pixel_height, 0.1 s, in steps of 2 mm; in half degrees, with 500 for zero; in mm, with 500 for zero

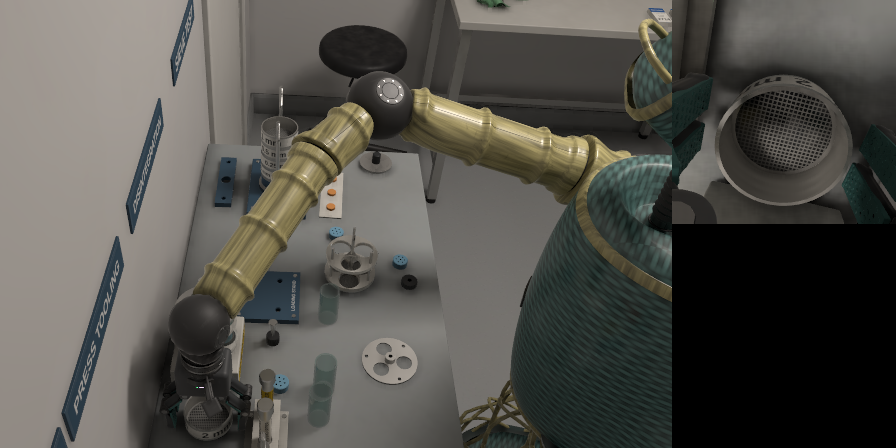R -139 1042 652, 0 100 0, -100 0 -1, 100. Camera 1868, 5 68 73, 100 -7 0

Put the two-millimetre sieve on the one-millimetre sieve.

R207413412500500500460
